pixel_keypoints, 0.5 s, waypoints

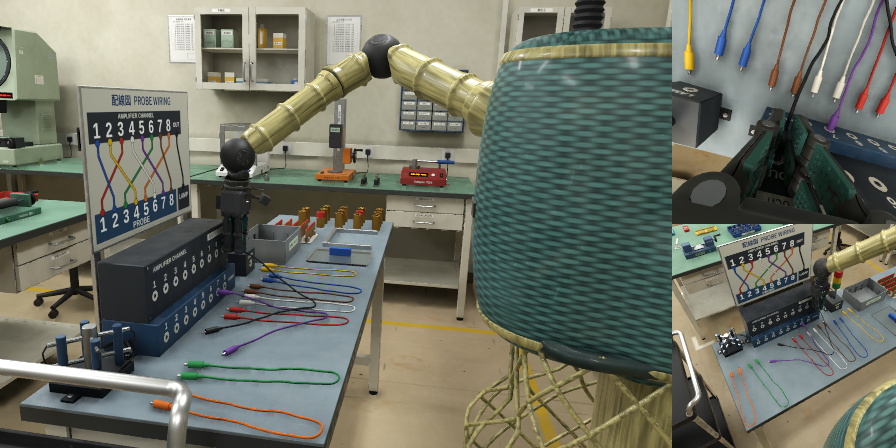R -261 55 1358, -8 97 23, -17 22 -96, 11. Base. Camera 492, 3 -97 -22

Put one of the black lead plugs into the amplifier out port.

R400462500402527505396533494 B500500500
